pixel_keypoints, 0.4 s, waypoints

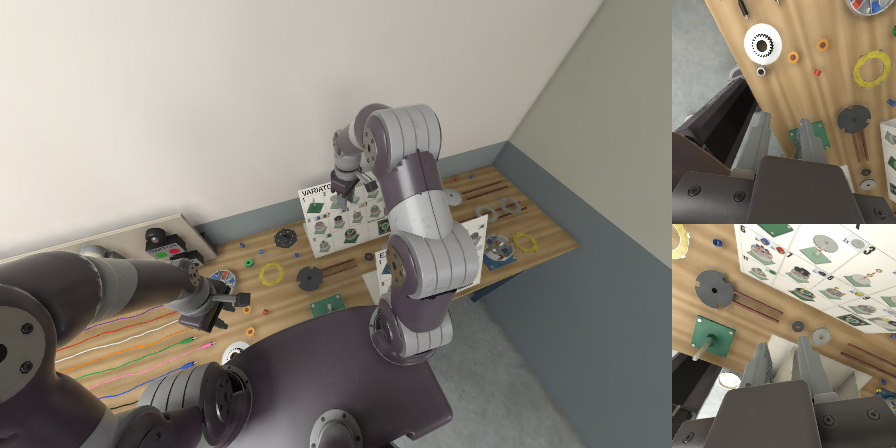R 31 -72 767, 0 58 82, 54 -68 48, 30. L -268 222 572, 0 58 82, 21 -80 56, 29. Base. Camera 1755, 0 -57 -82

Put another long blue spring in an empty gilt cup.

R456444497456490499467476497 L365613500 B500500500
